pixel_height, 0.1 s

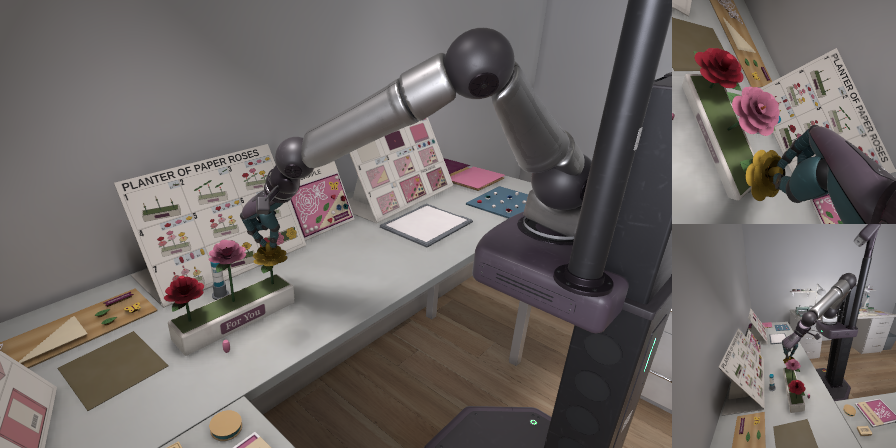R -156 486 910, 15 97 19, -92 6 39, 0, tips 14 36 124, 16 57 125, 6 45 63, -10 41 57, -21 41 52. Base. Camera 645, -1 44 90, 100 2 0

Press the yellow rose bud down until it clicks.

R267240161500500500499t503516495i503487495m500500499r500501499l500501499 B500500500
